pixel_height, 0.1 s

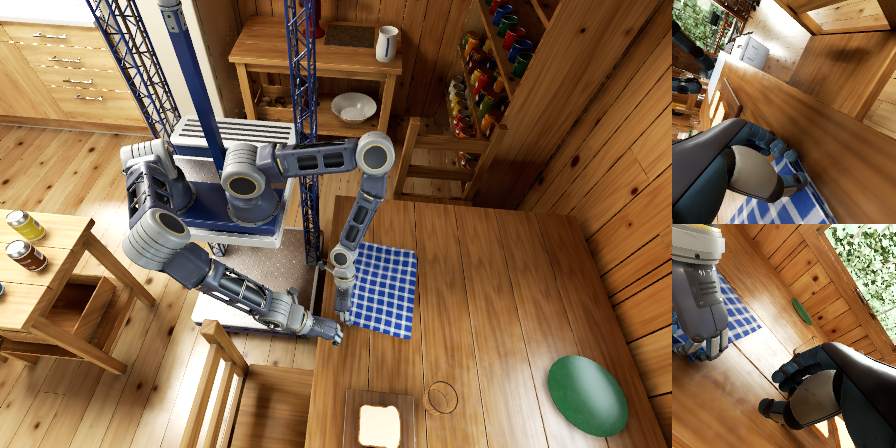R 6 998 333, 18 98 -3, 98 -18 -13, 20, tips 13 23 104, 18 56 106, 4 56 106, -10 56 102. L 54 1099 453, 20 98 3, 18 -7 98, 23, tips 12 -26 104, 18 -52 106, 3 -72 105, -11 -87 102. Camera 1116, 2 81 59, 100 -2 0

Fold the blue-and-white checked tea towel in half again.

R329334117500500500499t500500500i500500500m500500500r500500500 L343308013500499500501t500499500i500500500m500500500r500500500
